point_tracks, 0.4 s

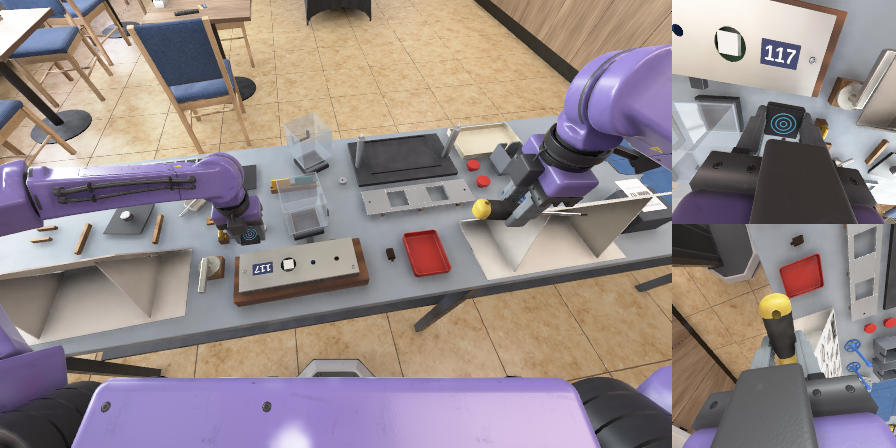R 300 -23 448, 1 54 84, -1 -84 54, 31. L -211 27 651, 0 53 85, -99 13 -9, 47. Base. Head 0 57. Camera 682, 0 -54 -84
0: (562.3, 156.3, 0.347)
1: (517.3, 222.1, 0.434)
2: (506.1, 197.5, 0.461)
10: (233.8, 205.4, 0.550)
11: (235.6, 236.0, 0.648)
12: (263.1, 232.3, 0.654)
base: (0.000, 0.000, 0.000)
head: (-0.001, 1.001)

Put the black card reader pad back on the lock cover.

0: (562.6, 156.1, 0.347)
1: (514.0, 214.1, 0.442)
2: (509.6, 204.5, 0.453)
10: (273.0, 228.8, 0.523)
11: (271.0, 257.0, 0.621)
12: (295.3, 253.2, 0.627)
head: (0.000, 0.999)
